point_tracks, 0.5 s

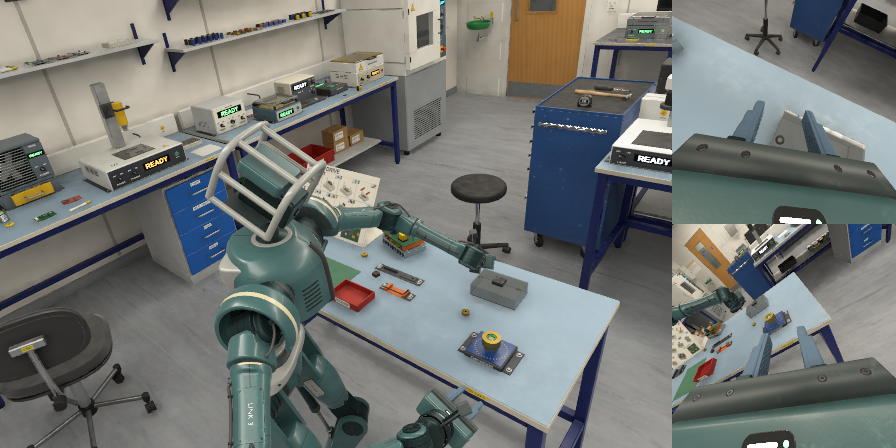R 287 379 1029, 67 -15 73, 66 57 -49, 36. L 512 133 1679, 42 14 90, 89 14 -44, 54. Base. Camera 1883, -12 -86 -50
0: (439.2, 423.2, 0.941)
1: (457.4, 388.5, 1.042)
2: (478.0, 408.1, 1.015)
10: (474.7, 258.2, 1.571)
11: (490.7, 262.6, 1.663)
12: (469.4, 258.9, 1.695)
base: (0.000, 0.000, 0.000)

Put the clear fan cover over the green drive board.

0: (439.3, 423.3, 0.941)
1: (457.4, 388.6, 1.042)
2: (478.0, 408.1, 1.015)
10: (483.4, 270.2, 1.505)
11: (506.1, 275.5, 1.579)
12: (485.0, 268.8, 1.623)
